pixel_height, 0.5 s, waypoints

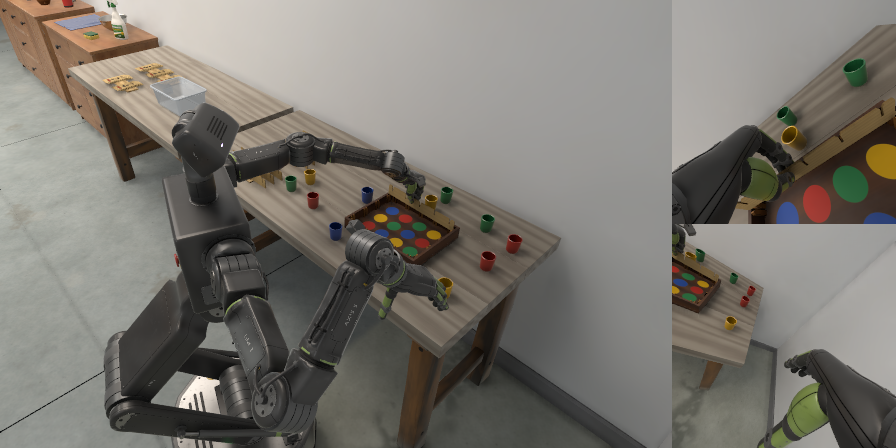R 146 720 649, 0 100 0, 93 0 38, 96, tips 15 -12 123, 21 106 124, 4 106 125, -13 107 122, -28 104 102. L 266 931 1329, 3 100 9, -73 8 -68, 0, tips 15 -39 124, 25 -52 126, 7 -52 126, -10 -43 56, -22 -42 51. Base. Camera 1012, 0 62 79, 100 0 0

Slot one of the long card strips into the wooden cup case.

R407305292 L412203063498500498500t503484494i498508497m498509495r500500500l500500500 B500500500
